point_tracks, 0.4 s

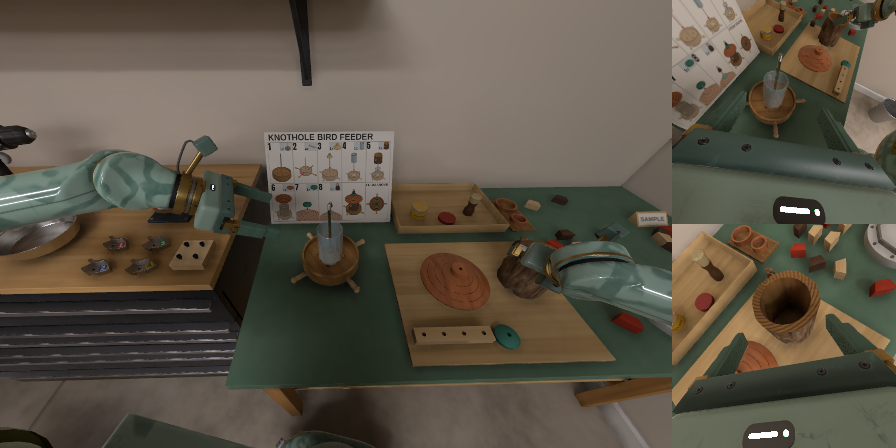R 460 93 499, 46 12 88, 76 45 -47, 110. L -132 -21 442, 77 20 60, 34 67 -66, 100. Base. Camera 554, 0 -72 -70
0: (565.0, 267.5, 0.394)
1: (508.8, 249.8, 0.529)
2: (578.4, 281.4, 0.469)
10: (198.6, 195.8, 0.370)
11: (272.7, 233.6, 0.402)
12: (263.9, 194.8, 0.481)
base: (0.000, 0.000, 0.000)

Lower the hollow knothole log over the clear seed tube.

0: (563.8, 269.0, 0.400)
1: (509.9, 250.9, 0.535)
2: (578.9, 283.2, 0.473)
10: (198.5, 195.8, 0.370)
11: (272.6, 233.6, 0.402)
12: (263.8, 194.8, 0.481)
